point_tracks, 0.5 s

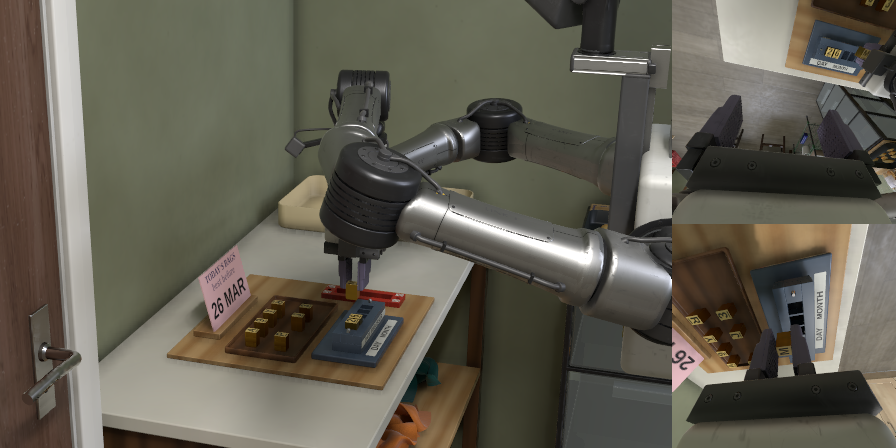R 32 94 1902, -1 94 33, 95 11 -28, 19. L 38 -20 1657, -1 95 32, 27 -31 91, 94. Camera 815, 1 -95 -32
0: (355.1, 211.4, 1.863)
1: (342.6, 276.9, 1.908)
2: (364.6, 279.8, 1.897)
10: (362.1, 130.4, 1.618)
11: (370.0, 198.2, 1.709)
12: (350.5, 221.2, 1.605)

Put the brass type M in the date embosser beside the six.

0: (363.0, 224.6, 1.850)
1: (353.2, 290.7, 1.893)
2: (369.9, 292.9, 1.885)
10: (362.2, 130.4, 1.618)
11: (370.0, 198.2, 1.709)
12: (350.6, 221.2, 1.605)
